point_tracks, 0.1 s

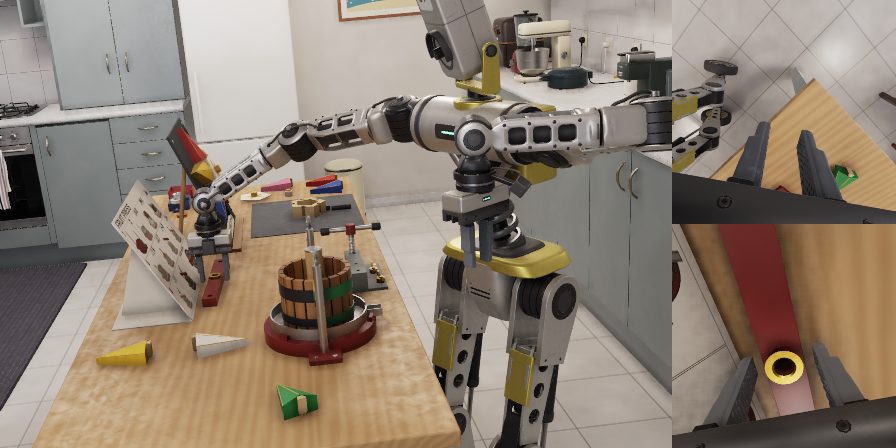R -320 139 2197, 9 95 29, 100 -9 0, 54. L 240 56 1404, 8 95 29, -80 24 -55, 27. Base. Camera 776, -8 -95 -29
0: (208.0, 232.5, 2.161)
1: (200.1, 276.8, 2.197)
2: (227.8, 274.3, 2.197)
10: (474.4, 187.4, 1.369)
11: (466.9, 259.6, 1.391)
12: (486.5, 252.3, 1.417)
base: (0.000, 0.000, 0.000)

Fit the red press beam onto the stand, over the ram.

0: (208.7, 236.8, 2.165)
1: (200.7, 281.0, 2.201)
2: (228.4, 278.5, 2.201)
10: (474.6, 187.4, 1.369)
11: (467.1, 259.5, 1.391)
12: (486.7, 252.2, 1.417)
